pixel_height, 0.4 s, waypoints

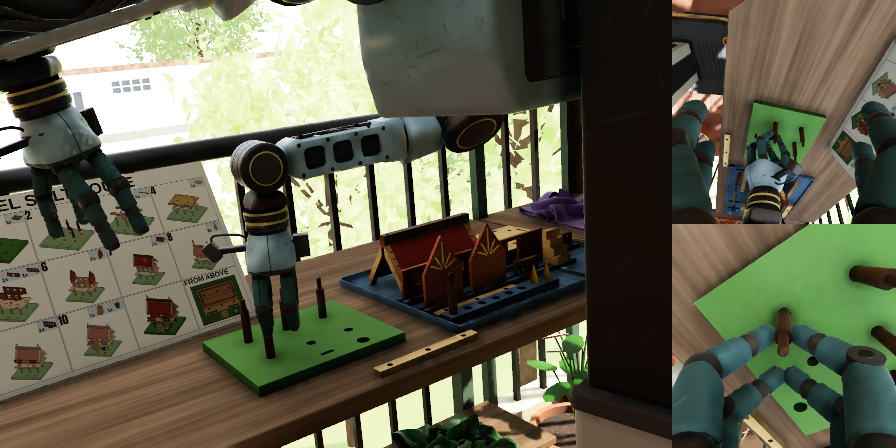R -113 332 856, 0 100 0, -5 0 100, 8, tips 19 -12 131, 19 12 131, -19 7 129, -19 -6 129. L -289 141 717, 14 98 16, -73 0 68, 112, tips 19 66 131, 19 -66 131, -19 -66 131, -19 66 131. Base. Camera 398, -2 23 97, 99 11 0

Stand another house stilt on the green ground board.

R280325060500502500492t500504498i500493497m500498499r500502499 L093225258500499500499i500501500m500501500r500501500 B500500500
